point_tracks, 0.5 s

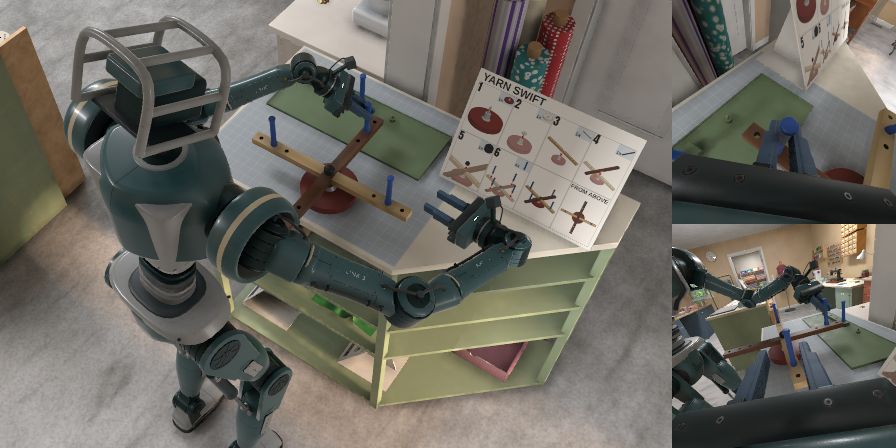R 223 -49 1772, -75 -49 45, 66 -61 44, 38. L 83 -280 2000, 77 46 44, -15 80 -58, 13. Base. Camera 1598, 1 -58 -81
0: (479.2, 227.6, 1.718)
1: (426.8, 208.9, 1.759)
2: (442.6, 193.4, 1.784)
10: (331.3, 86.8, 1.947)
11: (367.1, 117.1, 1.990)
12: (368.7, 107.6, 2.009)
base: (0.000, 0.000, 0.000)

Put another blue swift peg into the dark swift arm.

0: (479.2, 227.4, 1.718)
1: (426.7, 208.8, 1.759)
2: (442.5, 193.3, 1.784)
10: (331.3, 88.0, 1.950)
11: (367.1, 117.9, 1.994)
12: (368.6, 109.0, 2.012)
